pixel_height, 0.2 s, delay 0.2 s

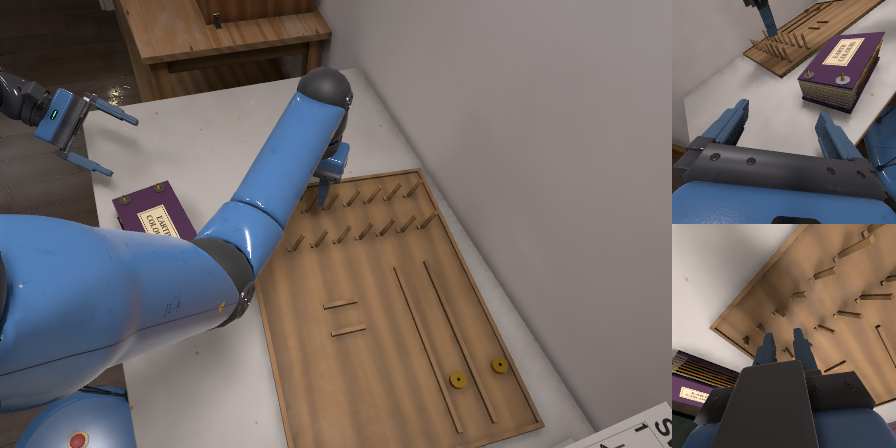R 34 668 539, -1 100 0, 97 1 -26, 28. L -324 675 625, 91 37 -18, -36 49 -79, 94. Base. Camera 758, 9 81 58, 99 -11 0

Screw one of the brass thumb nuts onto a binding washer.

R363213090499530499500 L117145083 B500500500
